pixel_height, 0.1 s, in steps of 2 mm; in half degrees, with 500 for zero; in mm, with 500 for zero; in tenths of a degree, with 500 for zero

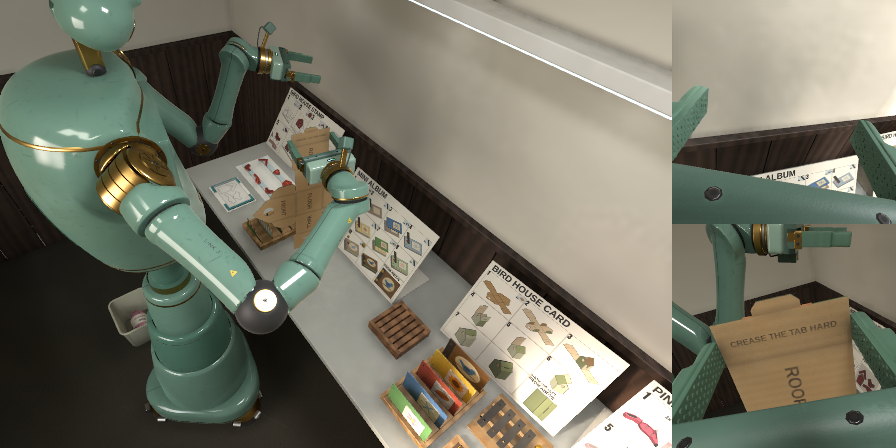R -20 563 805, -42 -1 91, 91 -1 42, 97. L -35 525 1106, 95 21 22, 23 1 -97, 110. Base. Camera 1981, 5 72 69, 100 -6 0

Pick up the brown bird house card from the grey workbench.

R313136710500502500490 L311068728500500500460 B500500500
